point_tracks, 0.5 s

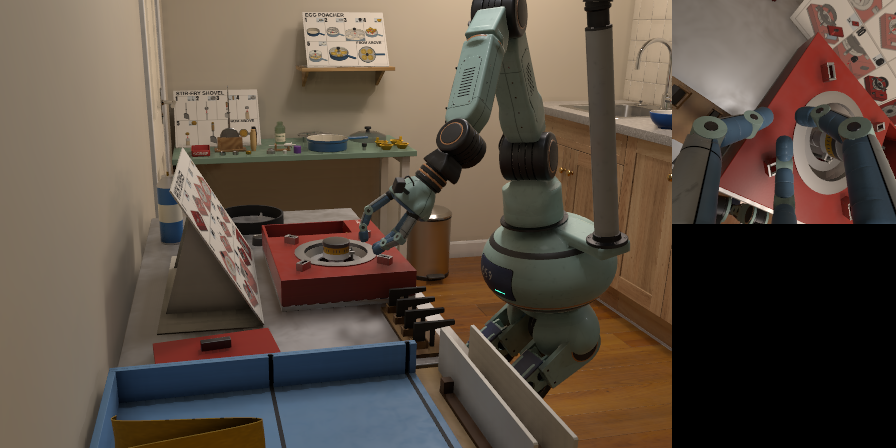R 75 37 1278, -65 75 11, -35 -42 84, 26, tips 0 -20 146, 18 10 146, -18 11 146. Base. Camera 535, 0 -96 -29
0: (414.6, 195.1, 1.265)
1: (378.4, 247.3, 1.259)
2: (369.0, 236.8, 1.297)
3: (0.000, -0.020, 0.146)
4: (0.018, 0.010, 0.146)
5: (-0.018, 0.011, 0.146)
base: (0.000, 0.000, 0.000)

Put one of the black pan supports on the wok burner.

0: (452.7, 219.9, 1.195)
1: (414.5, 275.0, 1.186)
2: (406.3, 266.0, 1.228)
3: (0.000, -0.020, 0.147)
4: (0.018, 0.010, 0.147)
5: (-0.018, 0.011, 0.147)
